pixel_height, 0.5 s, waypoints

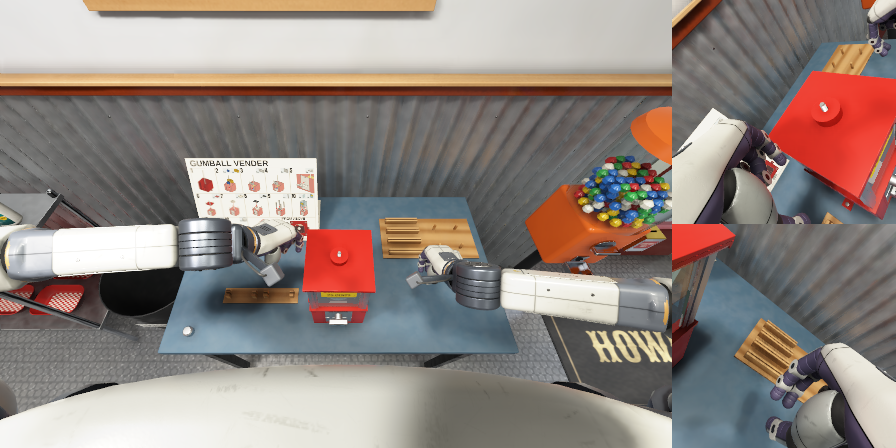R 230 641 279, 0 100 0, 0 0 100, 15, tips 15 32 124, 23 62 126, 6 62 126, -10 40 66, -21 39 60. L -103 531 265, 7 100 -4, -53 0 -85, 35, tips 15 -12 124, 15 -81 125, 6 -43 75, -10 -40 66, -21 -39 59. Base. Head 0 56. Camera 864, 0 83 56, 100 0 0

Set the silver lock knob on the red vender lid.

R425273222500500500499t500500500i500500500m500499500r500500500l500500500 L225295208504571502496t500498500i500502500m500500500r500500500l500501499 B500500500 E500500
